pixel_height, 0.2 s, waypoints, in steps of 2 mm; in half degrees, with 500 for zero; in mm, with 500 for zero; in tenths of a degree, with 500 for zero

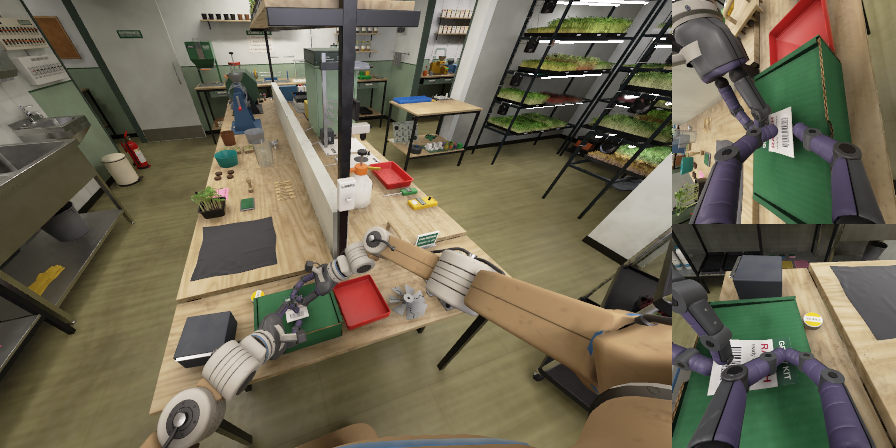R -122 593 365, -79 61 -10, -13 0 99, 0, tips 0 -5 146, 0 6 146. L -105 579 295, 29 64 71, 21 68 -70, 16, tips 0 18 146, 0 -15 146. Base. Camera 1572, 0 65 76, 100 0 0

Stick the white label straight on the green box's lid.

R294296487500500499500t500513494i500481490 L296317497496500499499t500498500i500500500
